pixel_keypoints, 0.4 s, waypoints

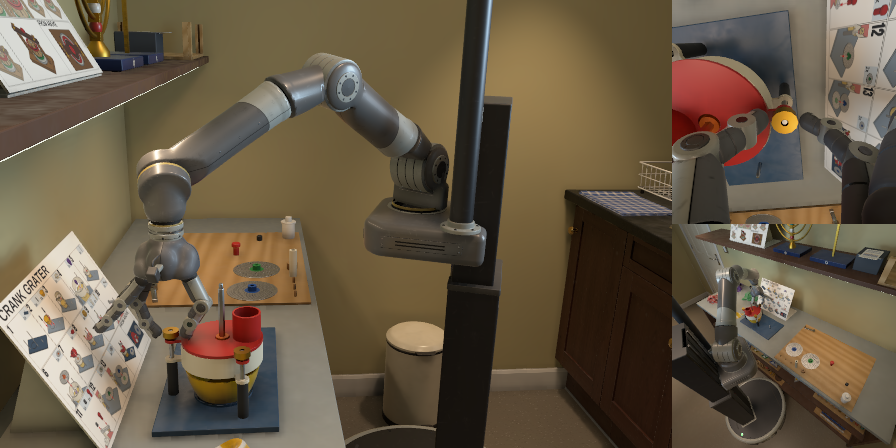R -305 190 1165, -3 96 28, -100 -5 5, 34, tips 0 -30 175, 30 119 162, 0 28 178, -30 122 160. Base. Camera 672, 3 -96 -28

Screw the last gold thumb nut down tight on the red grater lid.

R332561501343649508327654493t500507499i500505496m500489498r500502498
